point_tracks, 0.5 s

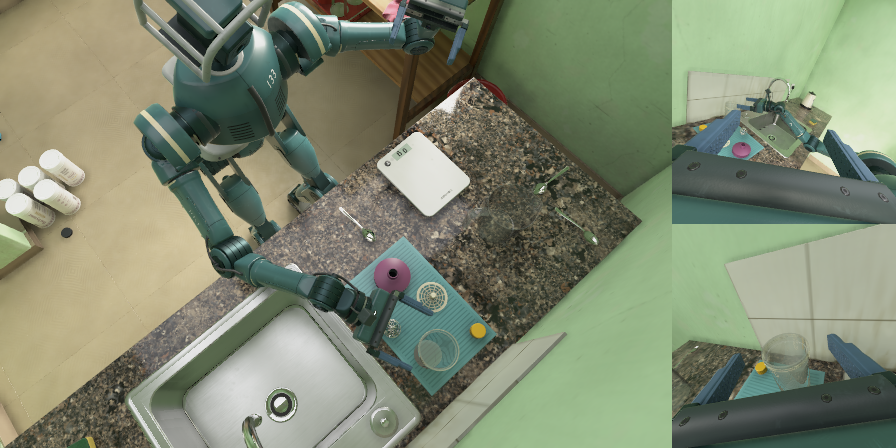R 166 237 929, 88 46 8, -42 86 -30, 110. L 170 -347 880, -33 92 -23, -94 -34 0, 110. Base. Camera 2074, -4 -33 -94
0: (364.1, 311.6, 0.920)
1: (426.4, 308.7, 0.949)
2: (403.4, 367.3, 0.910)
10: (438.6, -2.9, 0.908)
11: (390.6, 34.7, 0.880)
12: (453.0, 57.2, 0.880)
base: (0.000, 0.000, 0.000)

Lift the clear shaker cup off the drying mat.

0: (369.0, 314.0, 0.939)
1: (430.0, 313.0, 0.967)
2: (405.6, 369.7, 0.930)
10: (438.6, -2.9, 0.908)
11: (390.5, 34.7, 0.880)
12: (452.9, 57.1, 0.880)
